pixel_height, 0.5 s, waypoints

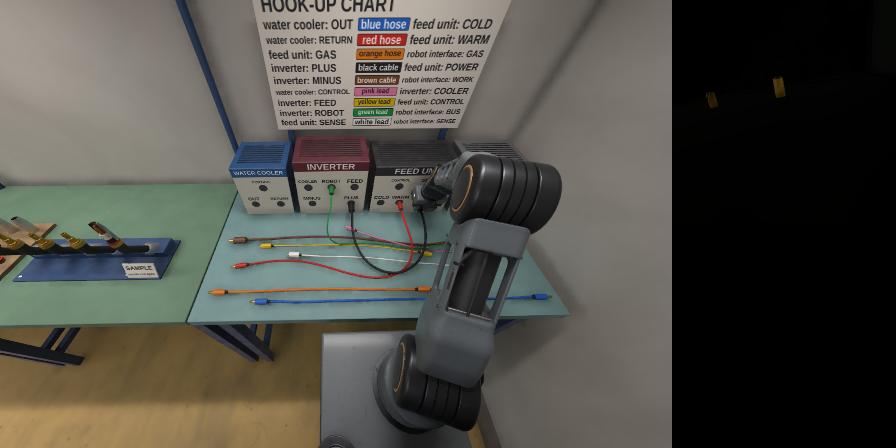R 299 566 568, -1 92 39, 100 0 2, 21. Base. Camera 628, 0 76 65, 100 0 0

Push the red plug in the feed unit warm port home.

R420204070500500500514 B500500500
